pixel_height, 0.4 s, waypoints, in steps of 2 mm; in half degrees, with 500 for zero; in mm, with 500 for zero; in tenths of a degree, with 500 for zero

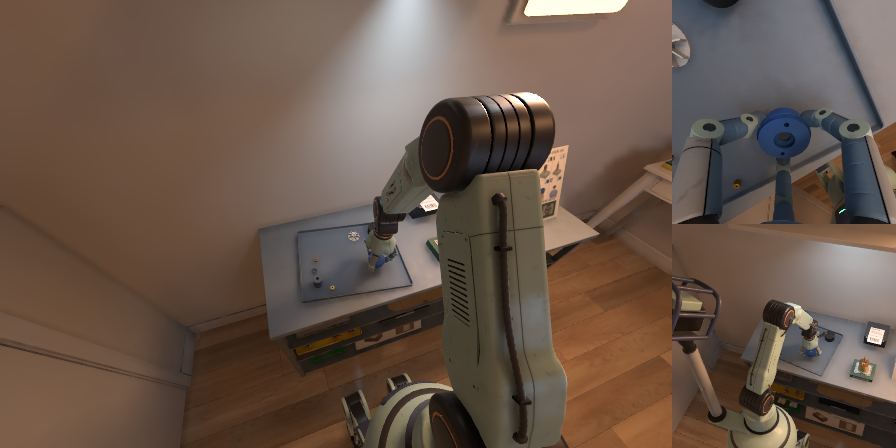R 142 671 433, 0 100 0, 53 0 -85, 44, tips 0 -30 145, 26 14 145, -26 14 145. Base. Camera 1515, 0 74 67, 100 0 0

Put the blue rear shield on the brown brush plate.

R385244462500517500485t500520492i472487486m528487486 B500500500
